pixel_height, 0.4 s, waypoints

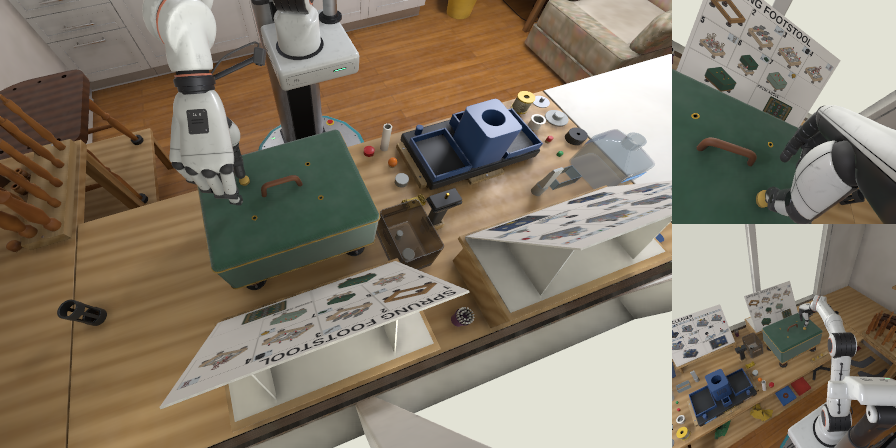R -220 534 374, 0 100 0, 7 0 -100, 26, tips 21 33 176, 22 101 178, 9 61 105, -14 57 94, -30 55 85. Base. Camera 798, -2 89 46, 100 2 0

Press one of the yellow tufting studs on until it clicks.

R238186258500500500499t500500500i500500500m500500500r500500500l500500500 B500500500
